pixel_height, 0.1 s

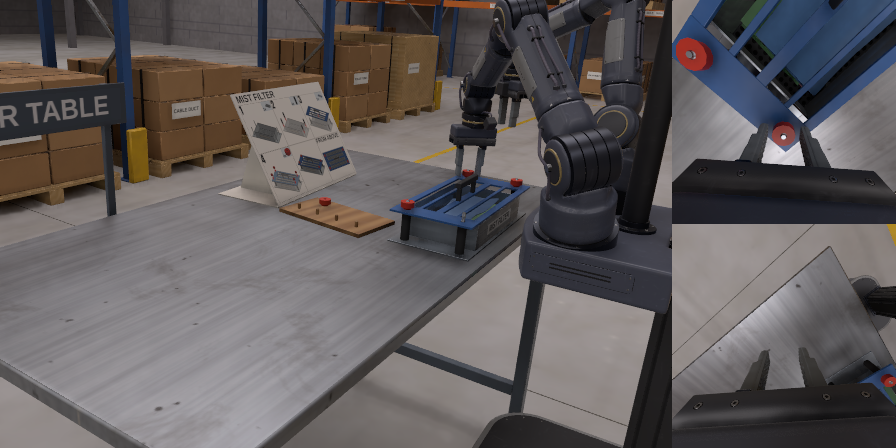R 512 298 1830, 0 100 0, 39 0 -92, 39. L 368 399 1620, -1 100 1, -99 -1 -14, 42. Base. Camera 491, 2 33 94, 100 -5 0

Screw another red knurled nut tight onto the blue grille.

L467170091500500500495 B500500500
